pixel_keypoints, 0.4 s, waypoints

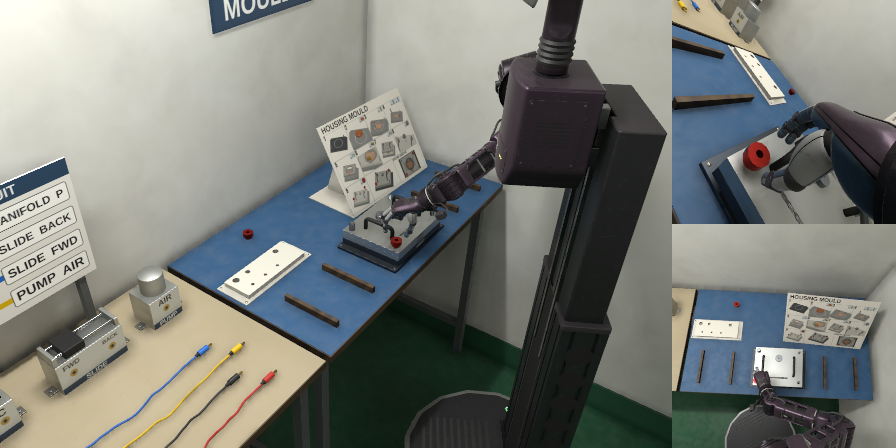R 167 19 1674, -21 78 59, -96 -28 4, 45, tips 12 10 105, 20 68 106, 5 68 105, -8 34 55, -18 33 50. Base. Camera 1070, 0 -82 -57

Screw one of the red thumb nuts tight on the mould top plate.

R573455503571514503547503499t500500500i500501500m500501500r500500499l500500500 B500500500
